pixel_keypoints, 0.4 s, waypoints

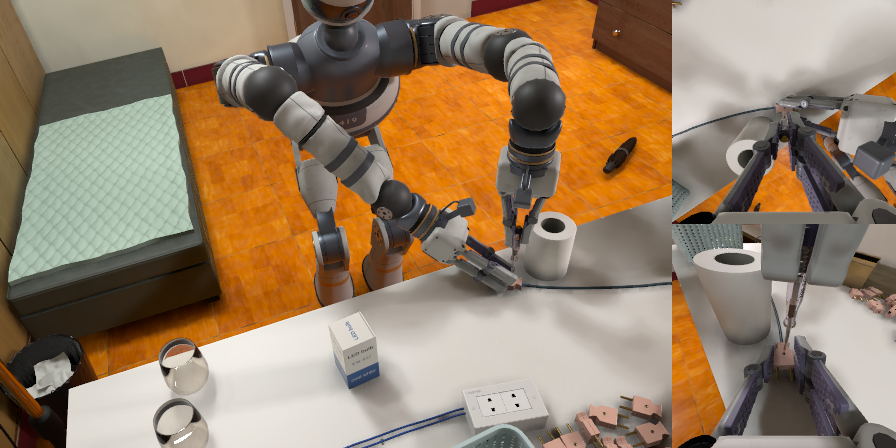R 289 85 977, 84 55 4, -33 57 -75, 25. L 293 12 904, 10 75 66, -94 -15 32, 10. Camera 766, -11 -74 -66

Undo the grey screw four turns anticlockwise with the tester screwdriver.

R607516501664566492664578512 L689421501674509500686512502
